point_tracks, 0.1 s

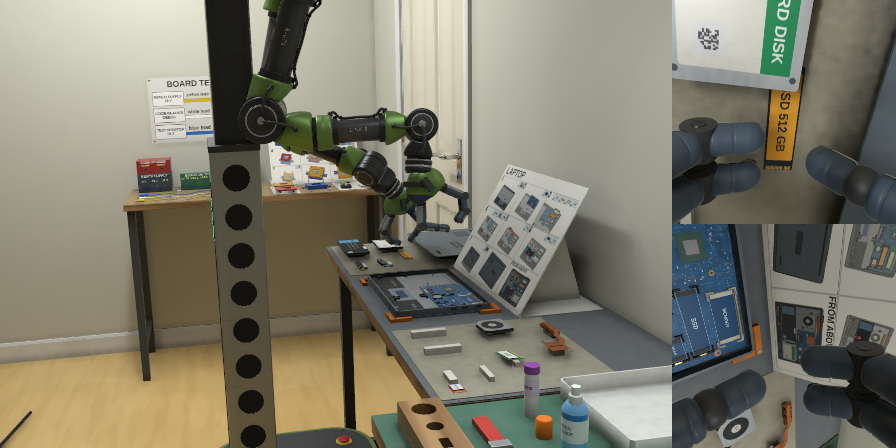R 263 6 1657, 60 79 10, 79 -61 7, 18, tips 0 -18 129, 12 17 131, -12 17 131. L 191 54 2092, 13 97 22, 97 -17 18, 22, tips 0 20 130, 12 -18 130, -12 -19 130. Base. Camera 1327, -4 -98 -20
0: (422.1, 182.4, 1.644)
1: (447.2, 231.0, 1.656)
2: (460.6, 220.6, 1.658)
3: (0.000, -0.018, 0.129)
4: (0.012, 0.017, 0.131)
5: (-0.012, 0.017, 0.131)
10: (398.6, 200.6, 2.066)
11: (410.4, 241.2, 2.096)
12: (396.2, 243.8, 2.088)
13: (0.000, 0.020, 0.130)
14: (0.012, -0.018, 0.130)
15: (-0.012, -0.019, 0.130)
base: (0.000, 0.000, 0.000)

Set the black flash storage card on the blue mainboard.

0: (422.0, 182.4, 1.644)
1: (447.1, 231.0, 1.656)
2: (460.6, 220.5, 1.658)
4: (0.012, 0.018, 0.130)
10: (398.4, 203.5, 2.068)
11: (410.2, 244.0, 2.098)
12: (395.9, 246.6, 2.091)
13: (0.000, 0.020, 0.129)
